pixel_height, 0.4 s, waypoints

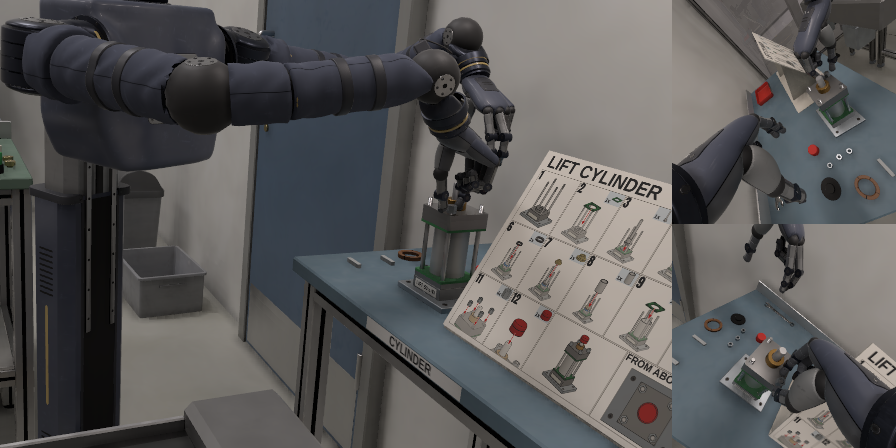R 202 259 1142, -6 99 8, 82 0 58, 9, tips 15 30 124, 16 64 125, 6 43 74, -10 40 66, -21 39 59. L 272 211 1356, 0 100 0, -46 0 89, 90, tips 15 6 124, 24 -99 125, 7 -99 125, -10 -40 66, -22 -39 59. Base. Camera 427, 2 26 97, 100 -9 0

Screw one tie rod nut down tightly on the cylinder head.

R451202168500500500491t500505500i500495500m500500500r500500500l500500500 L476151216500501500501t500501500i500500500m500500500r500500500l501501499 B500500500
